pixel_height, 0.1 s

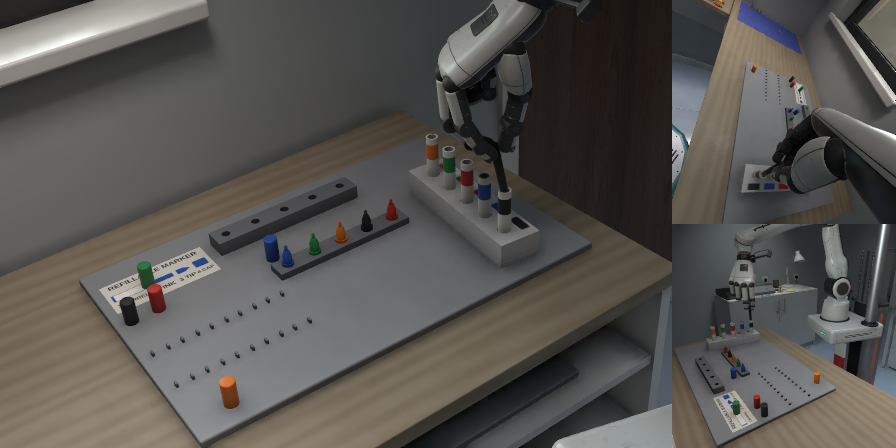R 150 664 1134, 16 99 4, -99 16 -5, 2, tips 21 54 177, 34 78 178, 9 78 178, -14 58 89, -30 57 80. Base. Camera 858, -5 56 82, 100 9 0

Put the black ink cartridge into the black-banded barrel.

R501143189499500511498t500503499i500498499m500499499r500500500l501500500 B500500500
